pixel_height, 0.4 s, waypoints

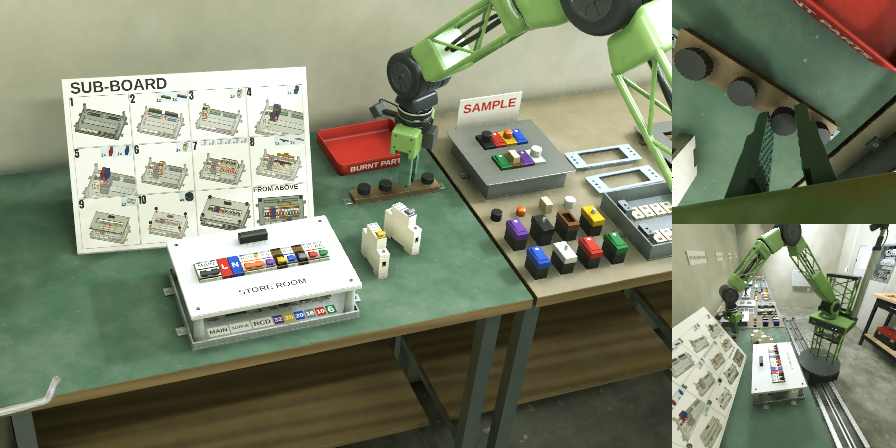R 195 1137 1613, 0 100 1, 38 -1 92, 23. Base. Camera 1165, 3 61 79, 100 -5 0

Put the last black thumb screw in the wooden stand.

R405183020500500500488 B500500500
